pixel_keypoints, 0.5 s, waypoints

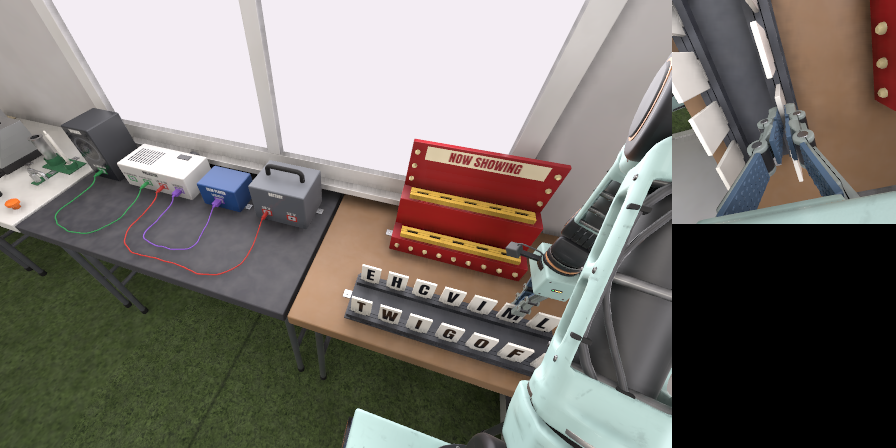R 440 199 718, 0 68 74, 32 -70 64, 5. Base. Camera 750, 0 -68 -74

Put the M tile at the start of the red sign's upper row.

R710577485684623490683613484 B500500500
